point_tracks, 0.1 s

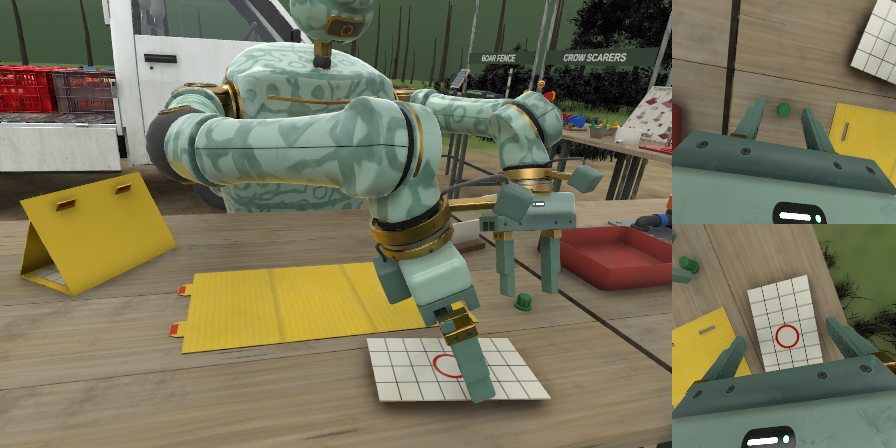R 119 116 410, 39 85 37, 6 37 -93, 110. L 256 81 549, 3 100 1, -98 3 -18, 51. Base. Camera 294, 5 -93 -36
0: (417.4, 239.8, 0.366)
1: (436.5, 304.2, 0.470)
2: (480.9, 389.5, 0.350)
10: (524.9, 193.7, 0.548)
11: (503.3, 285.9, 0.543)
12: (551.5, 282.6, 0.556)
base: (0.000, 0.000, 0.000)

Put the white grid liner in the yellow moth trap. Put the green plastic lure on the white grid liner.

0: (415.3, 259.8, 0.371)
1: (434.6, 319.1, 0.475)
2: (477.7, 408.2, 0.355)
10: (521.7, 203.3, 0.553)
11: (500.1, 294.7, 0.548)
12: (547.9, 291.3, 0.560)
